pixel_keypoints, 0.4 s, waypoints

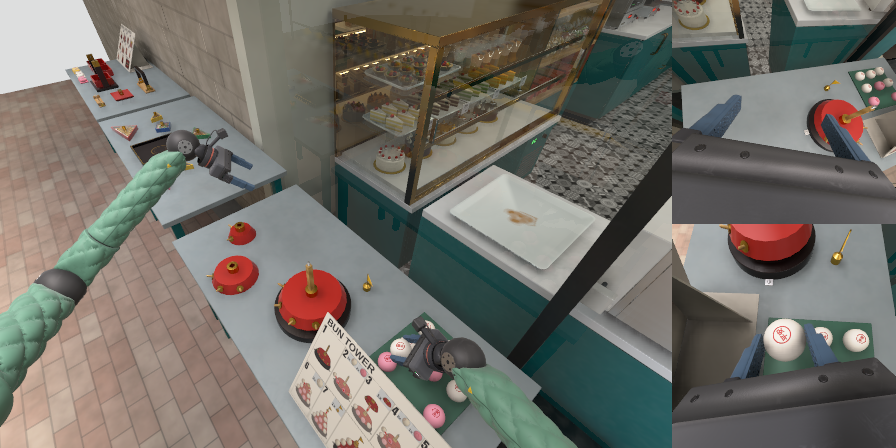R 173 327 875, -44 22 87, 61 -64 46, 54. L -279 -154 1073, 76 34 56, 23 67 -71, 110. Base. Camera 998, -1 -72 -69

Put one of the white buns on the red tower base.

R546624473524634501540604479 L377402501 B500500500
